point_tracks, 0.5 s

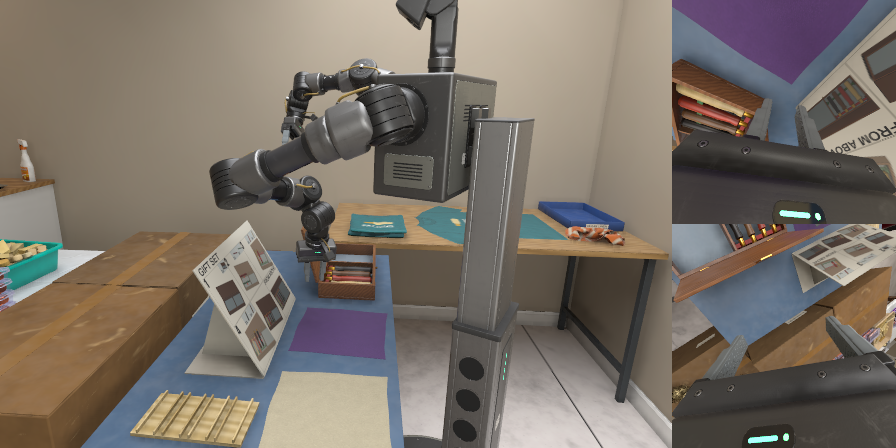R -170 -260 1595, -13 98 -18, -23 -21 -95, 110. L -65 158 1302, -8 85 52, -97 5 -23, 34. Base. Camera 622, 1 -96 -27
0: (293.8, 122.2, 1.617)
1: (294.6, 158.6, 1.657)
2: (283.1, 145.9, 1.533)
10: (315.5, 242.6, 1.239)
11: (304.6, 276.1, 1.296)
12: (322.0, 274.7, 1.308)
base: (0.000, 0.000, 0.000)

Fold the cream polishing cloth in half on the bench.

0: (295.0, 122.0, 1.618)
1: (295.7, 158.4, 1.658)
2: (284.3, 145.6, 1.534)
10: (316.4, 242.2, 1.240)
11: (305.4, 275.7, 1.296)
12: (322.8, 274.3, 1.309)
base: (0.001, 0.000, 0.053)
